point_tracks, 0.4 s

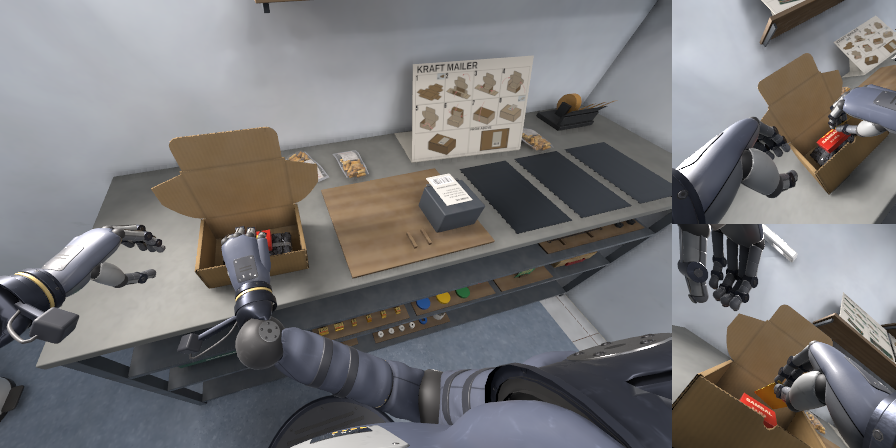R -197 42 545, -27 -19 94, -21 -95 -25, 0, tips 16 40 123, 21 53 125, 4 50 125, -13 49 121, -28 49 109. L -323 63 462, 20 27 94, -6 96 -26, 29, tips 15 -24 124, 21 -68 126, 4 -69 125, -12 -70 122, -28 -72 109. Base. Head -16 50. Camera 1396, 0 -64 -77
0: (234.1, 262.6, 0.432)
1: (240.9, 247.8, 0.548)
2: (238.1, 238.9, 0.543)
3: (0.016, 0.040, 0.123)
4: (0.021, 0.053, 0.125)
5: (0.004, 0.050, 0.125)
6: (-0.013, 0.049, 0.121)
7: (-0.028, 0.049, 0.109)
10: (72.3, 246.4, 0.349)
11: (147.1, 273.2, 0.455)
12: (154.0, 245.2, 0.468)
13: (0.015, -0.024, 0.124)
14: (0.021, -0.068, 0.126)
15: (0.004, -0.069, 0.125)
16: (-0.012, -0.070, 0.122)
17: (-0.028, -0.072, 0.109)
base: (0.000, 0.000, 0.000)
head: (-0.273, 0.875)

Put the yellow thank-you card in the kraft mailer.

0: (239.2, 270.0, 0.472)
1: (244.3, 248.2, 0.585)
2: (241.8, 240.1, 0.578)
3: (0.016, 0.050, 0.120)
4: (0.020, 0.047, 0.122)
5: (0.005, 0.047, 0.123)
10: (72.7, 246.1, 0.349)
11: (147.4, 273.0, 0.456)
12: (154.2, 245.0, 0.468)
14: (0.021, -0.068, 0.125)
17: (-0.028, -0.073, 0.110)
head: (-0.271, 0.875)
